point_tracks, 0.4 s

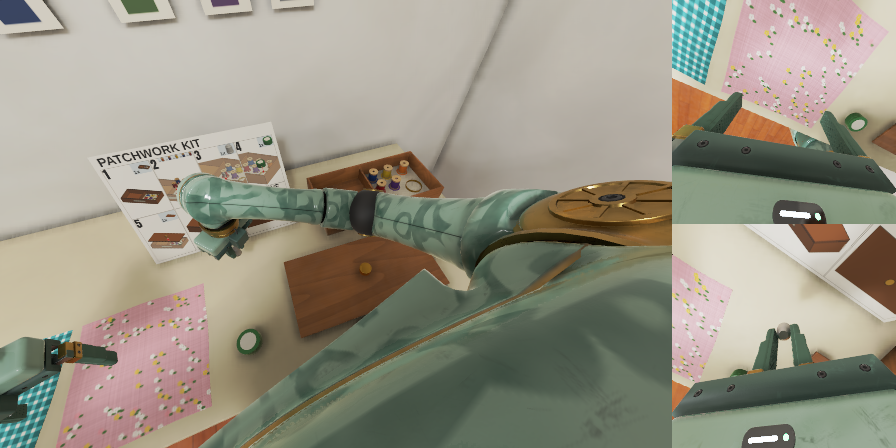R -248 62 552, -16 50 85, 43 -74 52, 19. L -428 252 352, 0 58 81, 81 -48 34, 110. Base. Head -36 54. Camera 592, 0 -58 -81
0: (221.2, 223.5, 0.450)
1: (228.9, 254.4, 0.542)
2: (239.4, 241.8, 0.562)
10: (-40.6, 383.0, 0.255)
11: (110.8, 355.2, 0.375)
12: (9.1, 415.0, 0.330)
base: (0.000, 0.000, 0.000)
head: (-0.627, 0.951)

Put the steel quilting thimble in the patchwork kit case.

0: (269.1, 206.0, 0.479)
1: (270.2, 235.0, 0.576)
2: (279.5, 227.0, 0.590)
10: (-40.4, 382.9, 0.255)
11: (110.9, 355.2, 0.375)
12: (9.1, 415.0, 0.330)
